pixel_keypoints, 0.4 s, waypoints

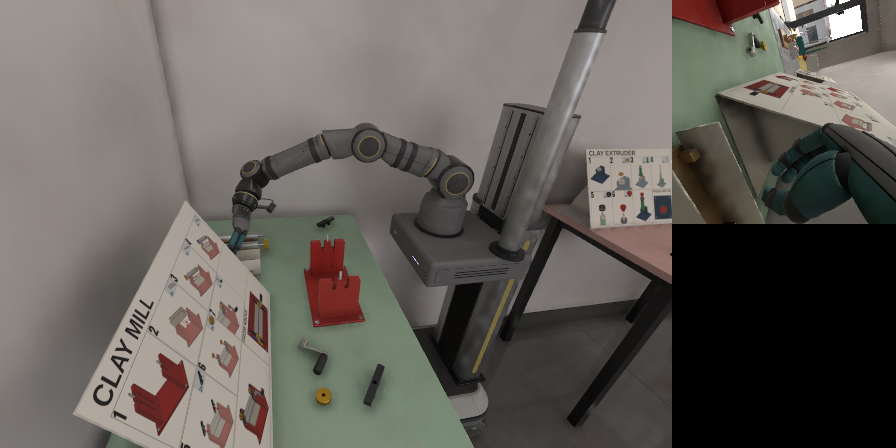R -265 68 777, -46 88 15, 27 29 -92, 14, tips 13 28 103, 17 53 105, 3 56 105. Base. Camera 536, 5 -87 -48

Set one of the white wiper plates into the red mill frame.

R414496524396552528395562517t500493502i500504501m500502501 B500500500
